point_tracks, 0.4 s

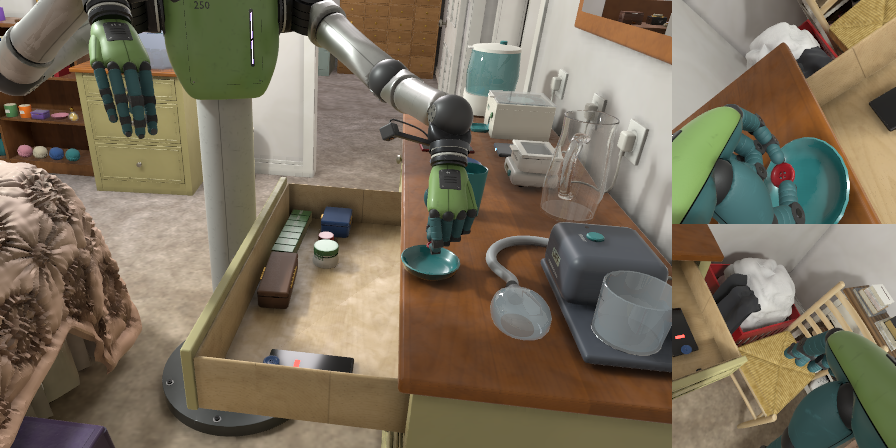R -293 -161 780, -4 89 45, 47 42 -78, 96, tips 15 -12 123, 21 106 124, 4 106 125, -13 107 122, -28 104 102. L 162 40 870, -4 88 46, 6 -46 89, 9, tips 18 -30 106, 18 -63 108, 7 -44 65, -10 -42 58, -22 -41 53. Camera 626, 4 -89 -45
0: (128.0, 31.0, 0.726)
1: (133.1, 106.3, 0.825)
2: (146.9, 126.1, 0.735)
3: (0.015, -0.012, 0.123)
4: (0.021, 0.106, 0.124)
5: (0.004, 0.106, 0.125)
6: (-0.013, 0.107, 0.122)
7: (-0.028, 0.104, 0.102)
10: (442.0, 180.8, 0.814)
11: (431.0, 242.7, 0.882)
12: (432.8, 251.3, 0.857)
13: (0.018, -0.030, 0.106)
14: (0.018, -0.063, 0.108)
15: (0.007, -0.044, 0.065)
16: (-0.010, -0.042, 0.058)
17: (-0.022, -0.041, 0.053)

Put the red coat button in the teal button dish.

10: (441.2, 182.5, 0.815)
11: (430.8, 245.5, 0.880)
12: (432.0, 251.5, 0.862)
13: (0.018, -0.033, 0.104)
14: (0.018, -0.061, 0.107)
15: (0.007, -0.044, 0.066)
16: (-0.010, -0.042, 0.059)
17: (-0.021, -0.041, 0.053)
